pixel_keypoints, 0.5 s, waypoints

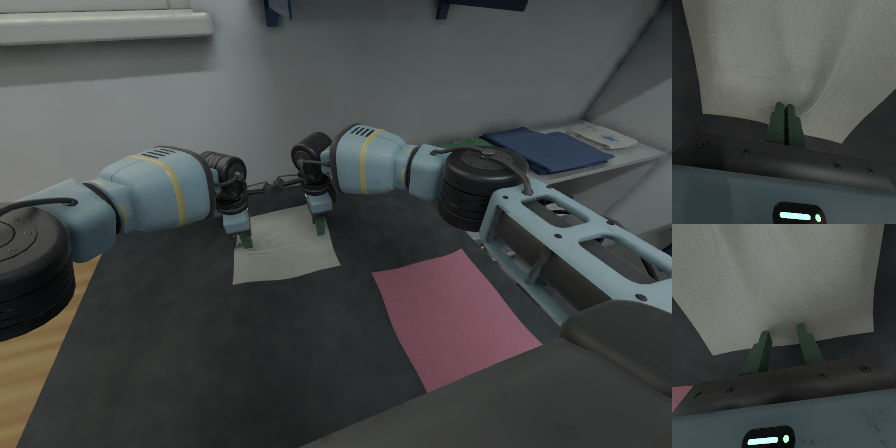R -47 3 650, 0 71 70, -31 -67 68, 36. L -225 46 621, -1 71 70, 31 67 -68, 3. Base. Head -18 45. Camera 486, 0 -71 -71

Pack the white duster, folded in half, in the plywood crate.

R478450507483515506478494506 L398474503412533498411521506
